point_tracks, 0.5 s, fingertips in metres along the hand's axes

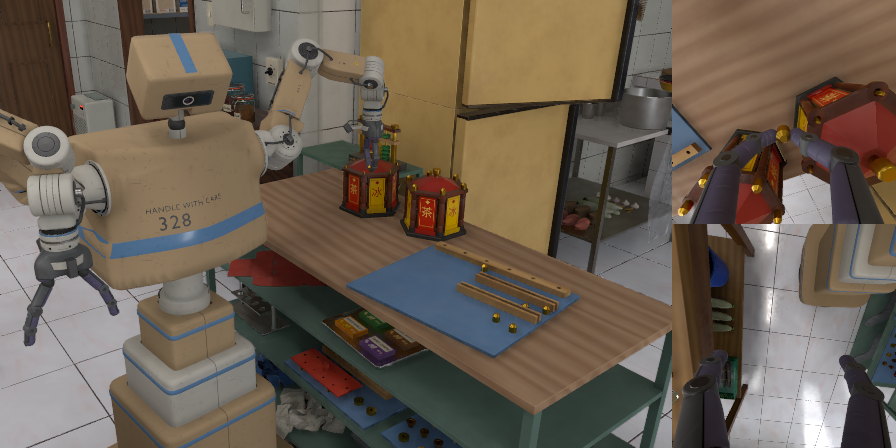R -455 170 1147, -1 92 38, 74 -25 63, 126, tips 0 -74 146, 0 74 147. L 106 -176 2023, -1 93 37, -28 -36 89, 12, tips 0 14 145, 0 -14 146. Base. Camera 790, 1 -92 -38
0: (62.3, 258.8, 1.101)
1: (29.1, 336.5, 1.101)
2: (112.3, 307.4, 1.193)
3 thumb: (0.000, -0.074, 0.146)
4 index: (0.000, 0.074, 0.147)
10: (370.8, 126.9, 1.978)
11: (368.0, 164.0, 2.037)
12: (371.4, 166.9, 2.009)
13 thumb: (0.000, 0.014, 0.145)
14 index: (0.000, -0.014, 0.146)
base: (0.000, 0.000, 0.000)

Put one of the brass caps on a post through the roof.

0: (62.4, 258.7, 1.101)
1: (29.2, 336.3, 1.101)
2: (112.3, 307.3, 1.193)
10: (353.6, 111.7, 2.059)
11: (351.9, 148.2, 2.113)
12: (353.8, 149.9, 2.096)
13 thumb: (0.000, 0.006, 0.142)
14 index: (0.000, -0.003, 0.142)
